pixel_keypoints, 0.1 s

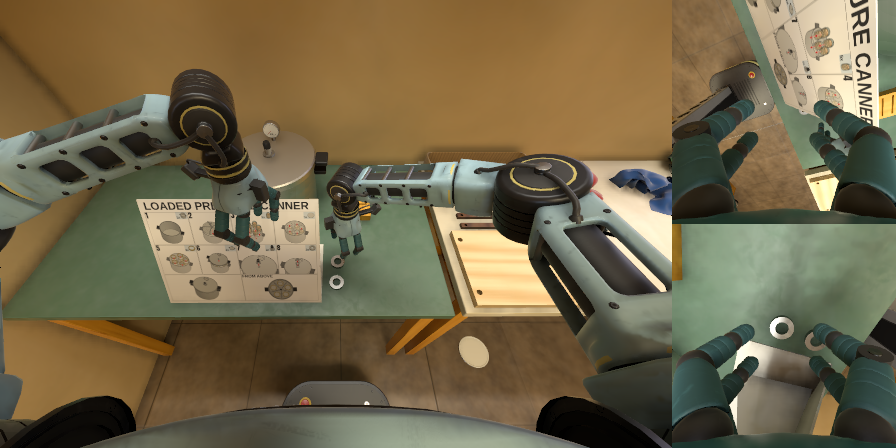R 24 52 679, 1 61 79, 34 75 -58, 54, tips 19 -35 131, 19 35 131, -19 35 131, -19 -35 131. L -148 5 453, 0 60 80, 34 -75 56, 54, tips 18 35 131, 19 -35 131, -19 -35 131, -19 35 131. Base. Head 0 53. Camera 683, 0 -60 -80

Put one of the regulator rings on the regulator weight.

R509501553502521548513556546t500500500i500500500m500501500r500500500 L398430500431480503408528496t500500500i500500500m500500500r500500500 B500500500 E499500
